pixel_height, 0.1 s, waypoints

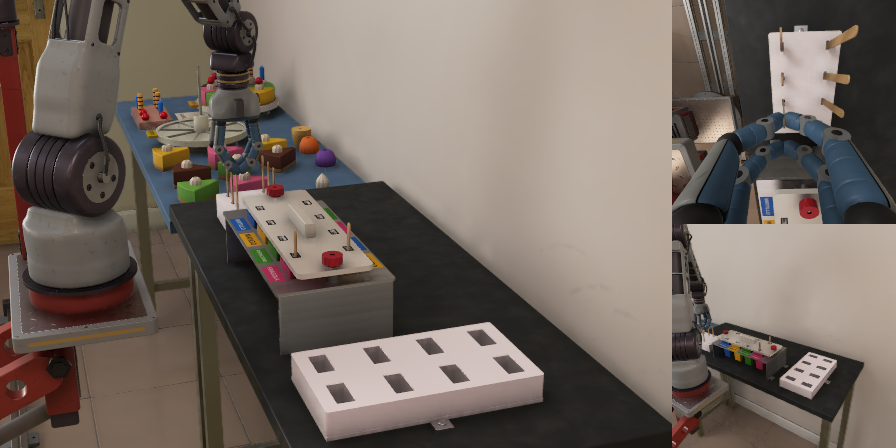R -193 557 1830, 0 100 0, 95 0 30, 0, tips 18 -5 146, 18 6 146, -18 4 145, -18 -5 145. Camera 698, 0 35 94, 100 1 0

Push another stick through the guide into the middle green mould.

R235118233t500522487i500468479m500469479r500530480
